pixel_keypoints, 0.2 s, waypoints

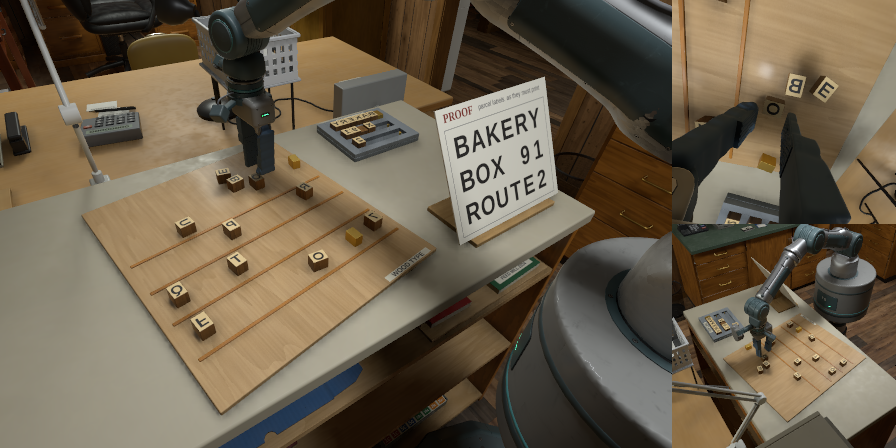R -168 -130 833, -4 75 66, -64 -52 56, 33. Base. Camera 514, 3 -75 -66

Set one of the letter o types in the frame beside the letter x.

R410324499424415497408397501 B500500500
